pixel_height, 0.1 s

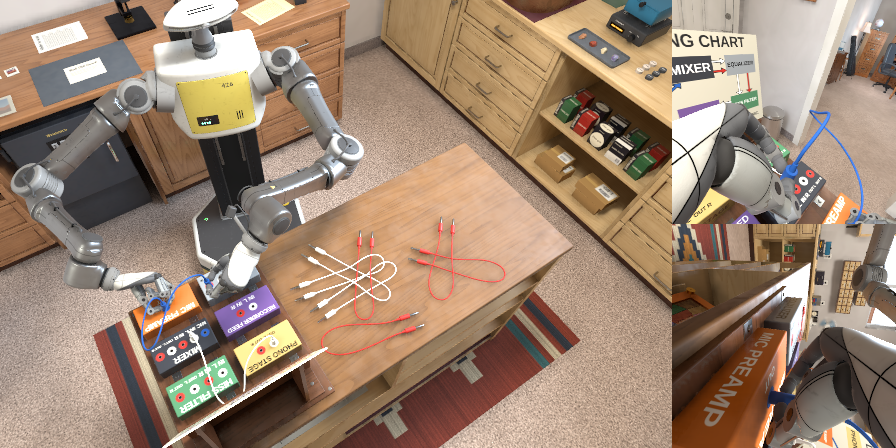R -455 1223 530, 56 56 -61, 76 -6 64, 2, tips 18 38 121, 19 65 123, 7 49 68, -11 46 60. L -294 1046 518, -72 70 0, 0 0 100, 0, tips 18 -40 122, 19 -64 124, 7 -49 68, -11 -47 60. Base. Camera 1288, 1 83 55, 100 -2 0

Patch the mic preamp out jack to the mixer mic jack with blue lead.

R164306071499500500501t500499500i500500499m500500500r500500500 L208283241500500500500t498494497i501506498m500500500r500500500 B500500500
